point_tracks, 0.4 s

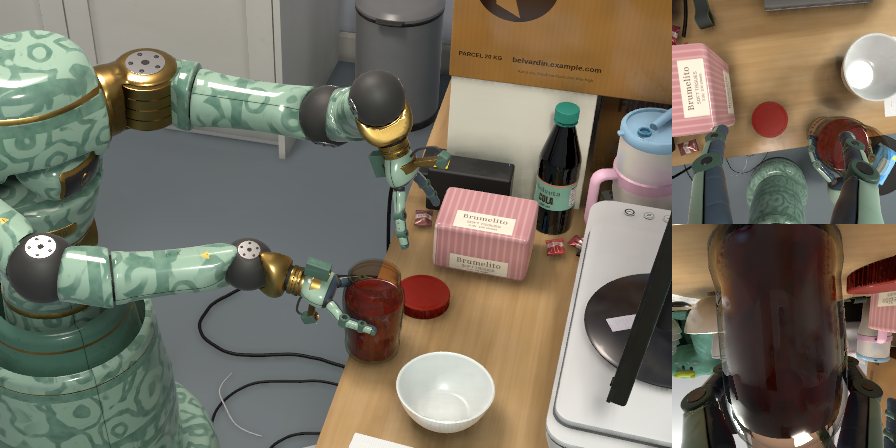R 52 105 1398, 94 31 -10, 27 -59 76, 69, tips 0 -40 96, 0 40 97. L 105 -5 1401, 33 84 44, -44 55 -71, 83, tips 0 50 96, 0 -49 97. Camera 1762, 0 -79 -61
0: (285.9, 276.3, 1.409)
1: (367.4, 330.5, 1.364)
2: (384.8, 284.5, 1.432)
3: (0.000, -0.040, 0.096)
4: (0.000, 0.040, 0.097)
10: (389.5, 135.4, 1.348)
11: (402.3, 242.0, 1.364)
12: (434.5, 197.1, 1.437)
13: (0.000, 0.050, 0.096)
14: (0.000, -0.049, 0.097)

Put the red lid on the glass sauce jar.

0: (286.0, 276.1, 1.409)
1: (369.0, 326.3, 1.370)
2: (383.5, 288.0, 1.426)
3: (0.000, 0.004, 0.085)
4: (0.000, -0.020, 0.069)
10: (419.1, 149.2, 1.366)
11: (422.6, 252.8, 1.395)
12: (437.1, 204.6, 1.474)
13: (0.000, 0.050, 0.097)
